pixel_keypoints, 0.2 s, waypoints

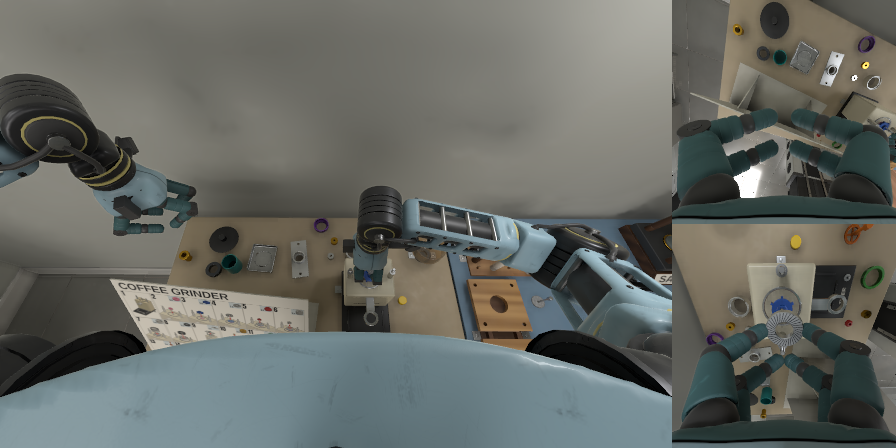R 66 95 567, 0 49 87, 0 87 -49, 31, tips 19 -23 131, 19 24 131, -19 8 127, -19 -8 127. L -299 -4 452, 0 47 88, 94 -30 16, 11, tips 19 14 109, 19 -13 109, -19 -13 109, -19 13 109. Base. Head 0 62. Camera 1524, 0 -47 -88

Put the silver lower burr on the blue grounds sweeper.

R535527513528549505528572517t500511497i500483495m500500500r500500500 L286434501343492500329498502t500500499i500500500m500500500r500500500 B501500500 E500500
